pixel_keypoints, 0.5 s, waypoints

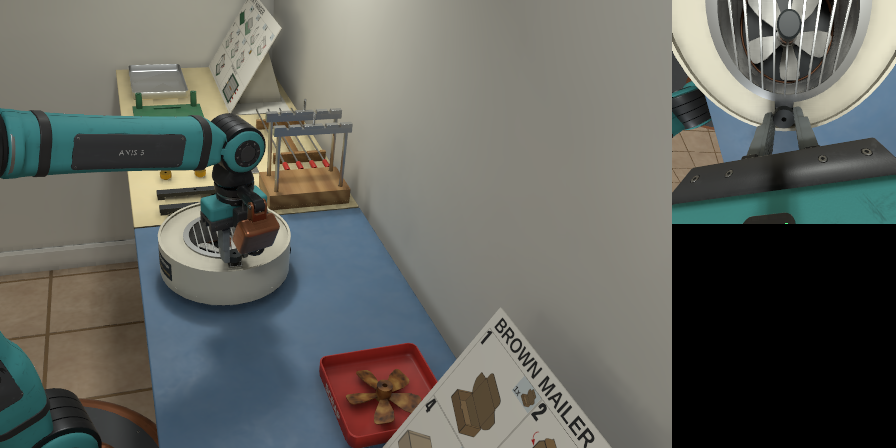R -189 53 1258, -8 84 53, 83 -24 50, 27. Camera 837, 8 -84 -53

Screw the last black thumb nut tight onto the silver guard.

R398459501386532521410551480
